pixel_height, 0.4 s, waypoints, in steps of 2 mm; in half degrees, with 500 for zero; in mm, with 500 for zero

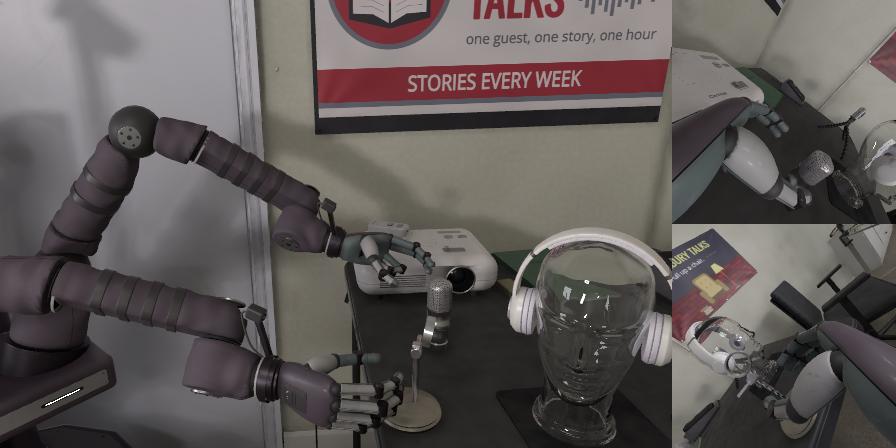R 61 437 630, 90 9 42, 42 0 -91, 48, tips 15 11 139, 21 73 140, 4 74 140, -12 74 136, -27 77 121. L 134 400 885, 63 34 -70, -74 0 -67, 88, tips 15 10 140, 23 -93 141, 6 -93 140, -9 -32 70, -22 -32 63. Camera 1237, -1 32 95, 100 2 0

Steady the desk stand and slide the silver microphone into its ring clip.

R383369399500501500501t500500500i500500500m500500500r500500500l500500500 L410273418500500500501t500500500i500500500m500500500r500500500l500500500
